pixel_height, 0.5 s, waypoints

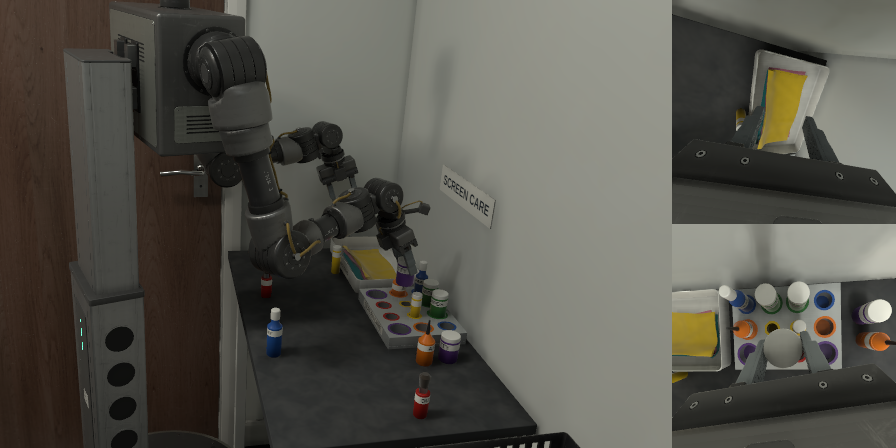R 223 636 1469, 39 91 16, 41 -1 -91, 45. L 73 598 1850, 33 94 9, 91 -35 23, 55. Base. Camera 797, 3 34 94, 100 -7 0

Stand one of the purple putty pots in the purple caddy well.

R385254153501488501495 B500500500
